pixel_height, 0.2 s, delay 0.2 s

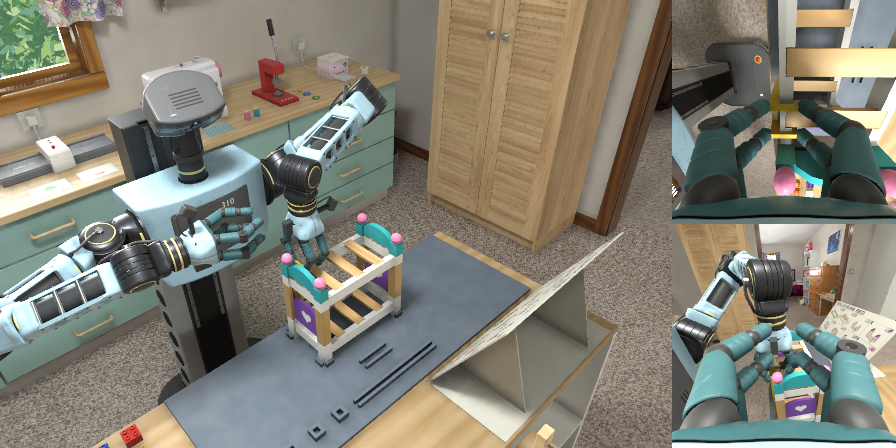R -183 558 814, 83 1 55, 55 4 -83, 24, tips 19 -20 131, 19 20 131, -19 20 131, -19 -20 131. L -96 718 907, -2 100 2, 65 3 -76, 27, tips 19 21 130, 19 -22 130, -19 -21 131, -19 22 131. Base. Camera 923, -2 57 82, 100 4 0

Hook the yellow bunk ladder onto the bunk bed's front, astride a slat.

R251225365500500500501i500500500m500500500 L305259203499500499485t499492498i501513496m501513496r501487496 B500500500
